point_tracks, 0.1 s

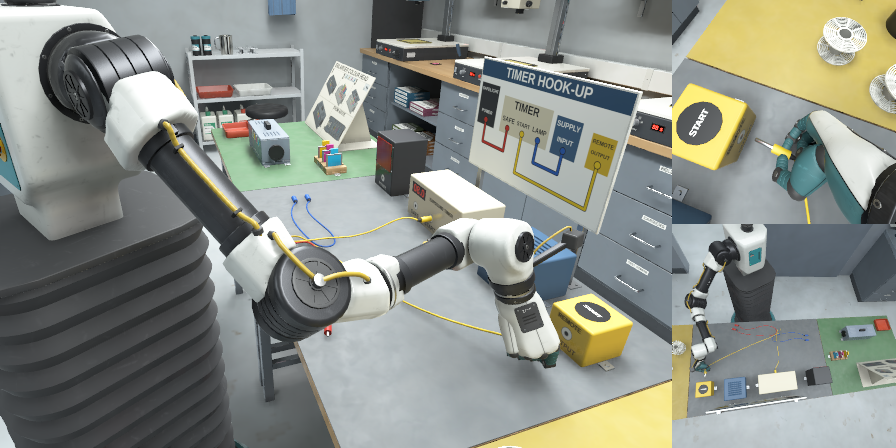R 328 202 779, 23 48 85, 27 80 -53, 1, tips 19 35 106, 18 57 108, 7 45 62, -11 43 55, -22 42 50. Base. Camera 567, 1 -89 -46
0: (540.9, 321.5, 0.677)
1: (527.1, 337.4, 0.784)
2: (533.3, 349.1, 0.773)
3: (0.019, 0.035, 0.106)
4: (0.018, 0.057, 0.108)
5: (0.007, 0.045, 0.062)
6: (-0.011, 0.043, 0.055)
7: (-0.022, 0.042, 0.050)
base: (0.000, 0.000, 0.000)

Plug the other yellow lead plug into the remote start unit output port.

0: (544.1, 323.3, 0.677)
1: (528.7, 337.9, 0.785)
2: (534.8, 349.1, 0.775)
3: (0.021, 0.054, 0.095)
4: (0.023, 0.038, 0.095)
6: (-0.011, 0.044, 0.055)
7: (-0.021, 0.041, 0.051)
